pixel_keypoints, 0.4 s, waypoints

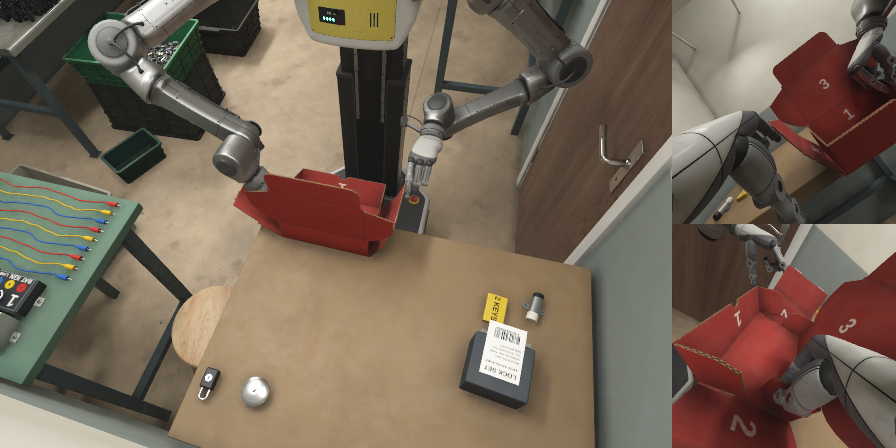R -113 -23 1105, 8 53 85, 91 31 -28, 0, tips 17 43 133, 18 55 135, 7 49 68, -11 47 60. L 193 -85 1083, -16 93 33, 30 -27 91, 74, tips 9 10 133, 16 -113 134, 7 -47 81, -11 -43 71. Base. Camera 1808, -7 -53 -84

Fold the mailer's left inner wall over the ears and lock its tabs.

R448449508453487508460490508t503527488i506473485m500499501r500500500 L564371457560429478550450478t500499500i500500500m499500500r500500500 B500500500
